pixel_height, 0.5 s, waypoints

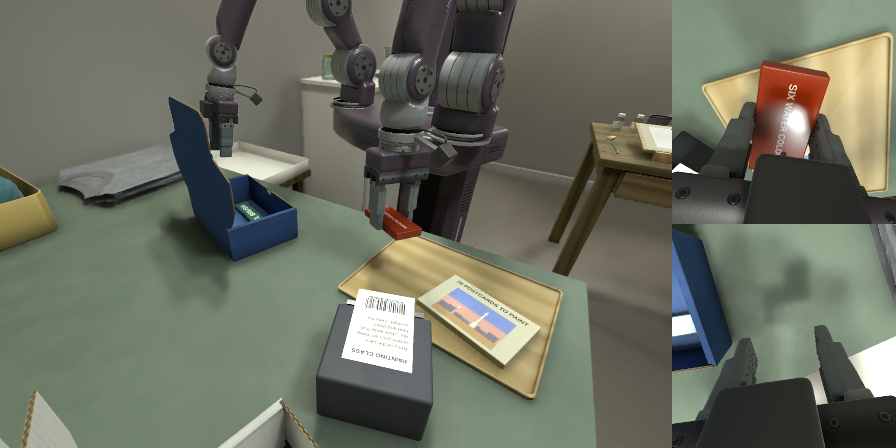R -293 261 800, -14 99 -10, -64 -1 77, 55. L 103 276 483, 0 100 -8, 92 3 40, 50. Base. Camera 379, 1 52 86, 100 -2 0

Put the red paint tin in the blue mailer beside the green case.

R220148118500500500500 L290190117497495511497 B500500500
